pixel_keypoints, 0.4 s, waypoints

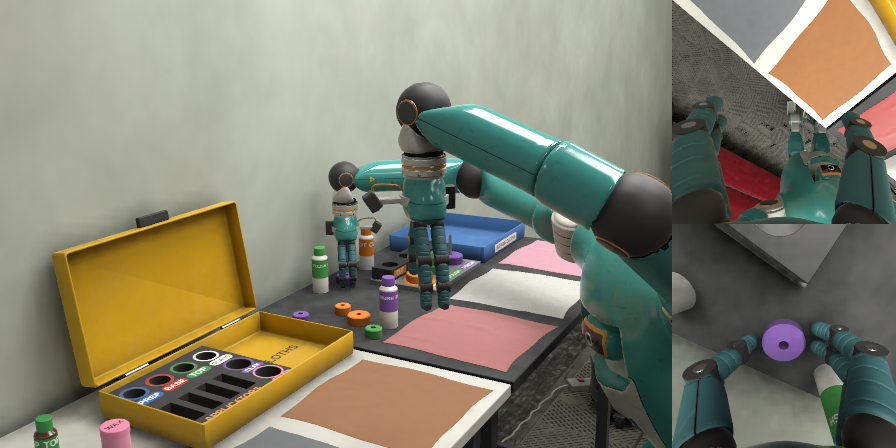R 25 121 1894, 3 97 25, 4 24 -97, 59, tips 0 -39 146, 12 38 147, -12 38 147. L 121 78 1114, 3 97 24, -9 -24 97, 126, tips 0 75 145, 12 -74 147, -12 -74 147. Base. Camera 597, -3 -97 -24

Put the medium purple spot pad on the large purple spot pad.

R508502500509571496511582505t500511500i500489500m500489500 L585455500576559500596608500 B500500500
